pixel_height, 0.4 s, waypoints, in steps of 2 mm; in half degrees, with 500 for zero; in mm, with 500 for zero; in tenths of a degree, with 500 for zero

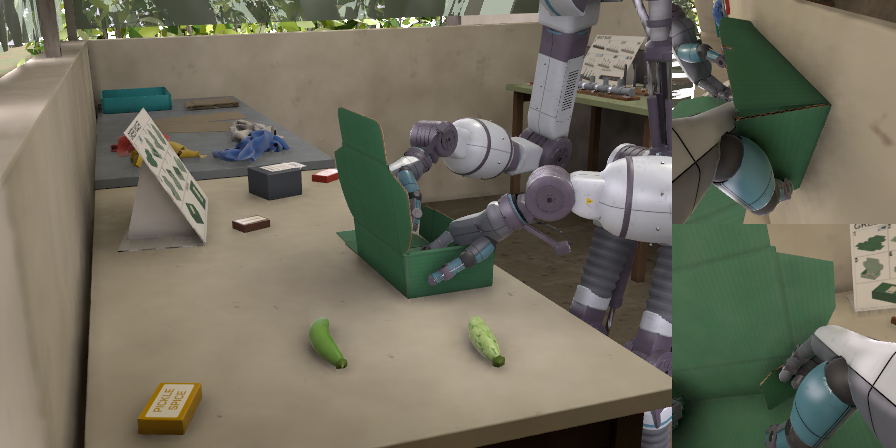R 105 435 1487, 3 73 -68, -100 -2 -7, 62, tips 21 17 153, 30 99 155, 6 99 155. L 162 470 1258, -73 57 -38, 39 -11 -92, 4, tips 18 -46 151, 30 -71 153, 6 -71 153. Base. Camera 1285, -1 28 96, 100 3 0

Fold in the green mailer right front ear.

R389194445524454506499i500501499m500499500 L433283400498501505496t505481493i500512496m500504498 B500500500
